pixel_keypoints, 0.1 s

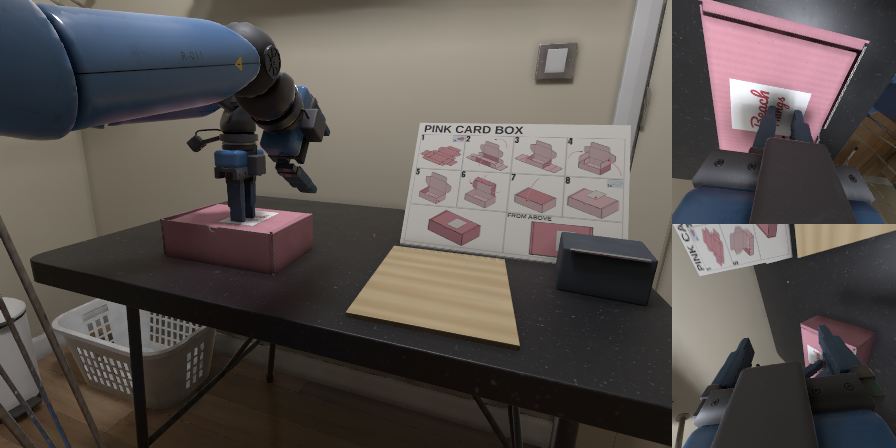R -37 -108 610, 28 31 91, -20 94 -26, 94. L -181 -20 730, -2 97 26, -35 24 -91, 24. Base. Camera 259, 1 -97 -26

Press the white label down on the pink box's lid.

R450335496487351498471448496 L404395502399492498414484505 B500500500
